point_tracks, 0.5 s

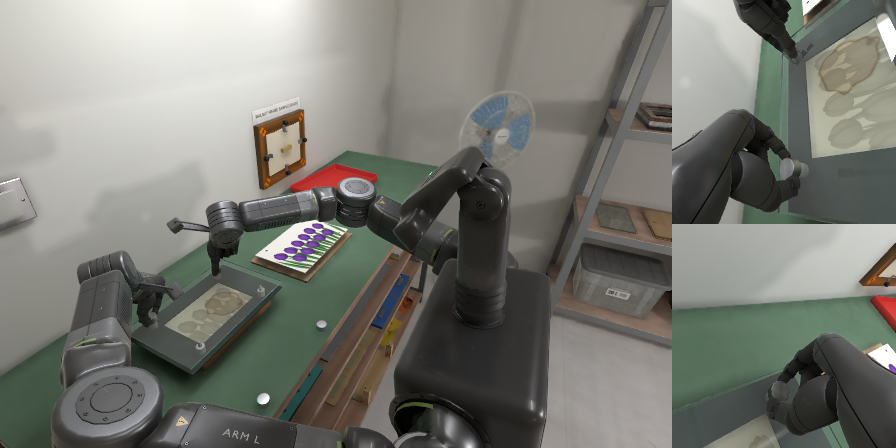R -312 113 950, -19 87 45, -24 -49 84, 9, tips 17 30 124, 16 64 125, 7 44 64, -10 41 57, -22 41 51. L -404 200 796, -23 84 49, -3 50 -86, 10, tips 15 -29 124, 16 -64 125, 6 -44 64, -10 -41 57, -22 -41 52. Base. Camera 652, 1 -87 -50
0: (217.0, 226.4, 0.896)
1: (214.9, 269.6, 0.938)
2: (215.4, 263.1, 0.962)
3: (0.017, 0.030, 0.124)
4: (0.016, 0.064, 0.125)
5: (0.007, 0.044, 0.064)
6: (-0.010, 0.041, 0.057)
7: (-0.022, 0.041, 0.051)
10: (148.5, 272.1, 0.736)
11: (146.7, 319.5, 0.783)
12: (153.1, 309.7, 0.808)
13: (0.015, -0.029, 0.124)
14: (0.016, -0.064, 0.125)
15: (0.006, -0.044, 0.064)
16: (-0.010, -0.041, 0.057)
17: (-0.022, -0.041, 0.052)
base: (0.000, 0.000, 0.000)

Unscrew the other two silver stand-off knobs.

0: (208.0, 226.2, 0.891)
1: (217.8, 267.2, 0.946)
2: (212.3, 264.7, 0.955)
3: (0.016, 0.045, 0.119)
4: (0.017, 0.047, 0.119)
5: (0.007, 0.045, 0.063)
6: (-0.011, 0.043, 0.055)
7: (-0.021, 0.041, 0.051)
10: (139.8, 268.5, 0.741)
11: (151.5, 316.5, 0.790)
12: (148.0, 311.7, 0.802)
13: (0.017, -0.045, 0.119)
14: (0.017, -0.046, 0.120)
15: (0.006, -0.044, 0.063)
16: (-0.010, -0.043, 0.056)
17: (-0.021, -0.042, 0.051)
